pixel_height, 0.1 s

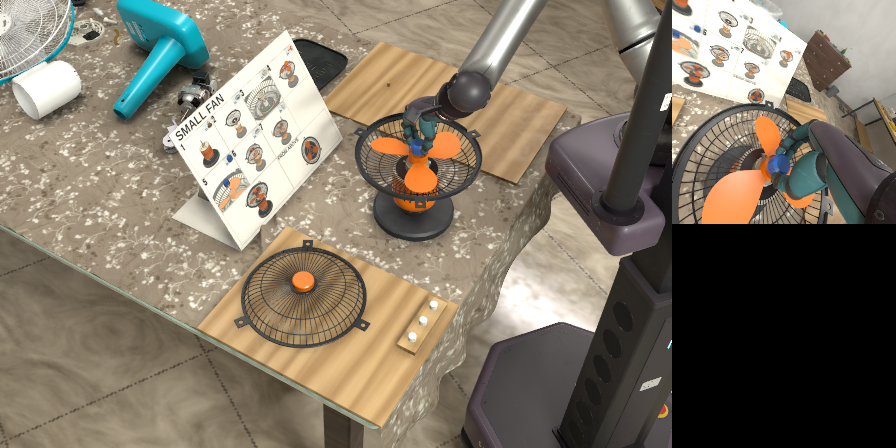R 164 1185 1313, -1 100 -1, -50 0 86, 23, tips 14 27 124, 23 64 125, 7 65 125, -10 42 56, -22 42 51. Base. Camera 1391, 0 74 68, 100 1 0

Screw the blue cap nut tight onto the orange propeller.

R417143207501564499485t504524492i498490497m500490497r500500500l500500500 B500500500
